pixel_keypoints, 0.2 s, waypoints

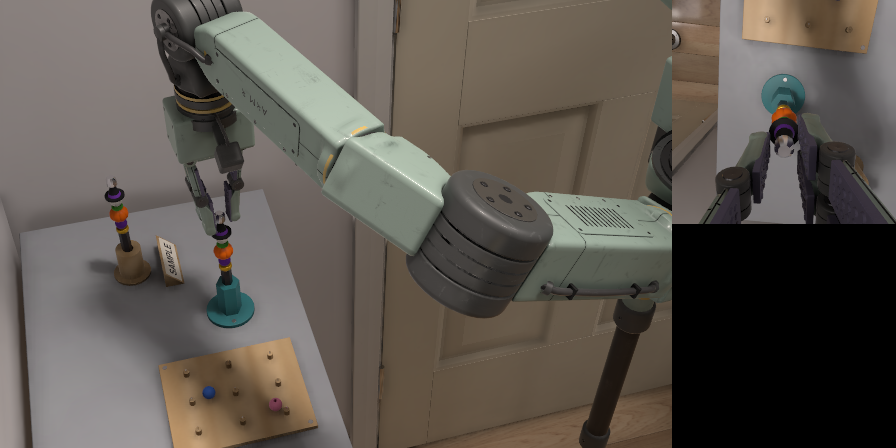R -133 -18 1119, 0 74 67, -93 25 -27, 18. Base. Camera 914, 0 -74 -68

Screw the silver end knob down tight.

R374348500395471499371479502 B500500500
